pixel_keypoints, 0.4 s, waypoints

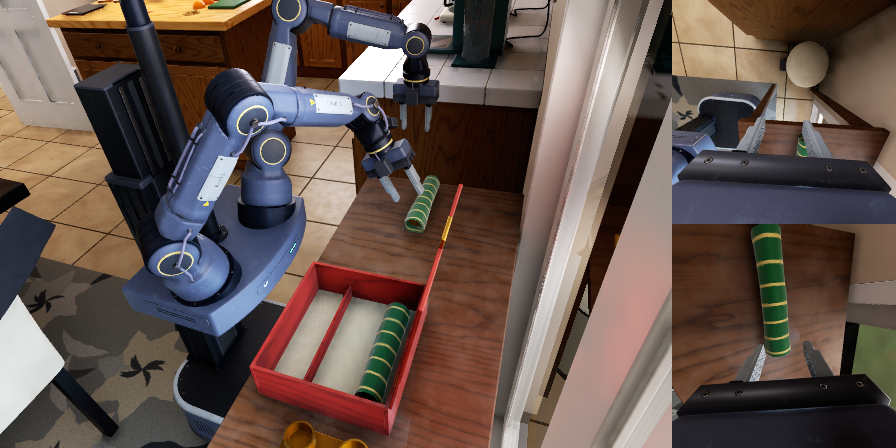R 168 -74 1088, 52 77 38, 77 -22 -60, 55. L 216 -268 1252, 10 78 62, 92 17 -35, 53. Base. Camera 719, -9 -78 -62

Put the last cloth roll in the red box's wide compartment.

R550374545560440543586428544 L579287499591353499565350499 B500500500
